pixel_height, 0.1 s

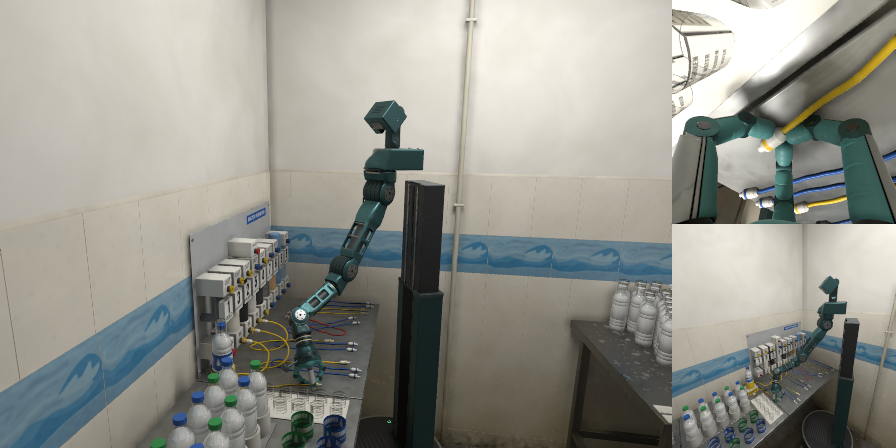R -73 851 1336, 17 99 2, -21 2 98, 10, tips 0 -19 136, 9 5 134, -9 5 136. Base. Camera 849, 0 20 98, 100 -1 0

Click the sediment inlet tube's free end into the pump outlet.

R312386000500500500490t500521486i482490483m519489480 B500500500
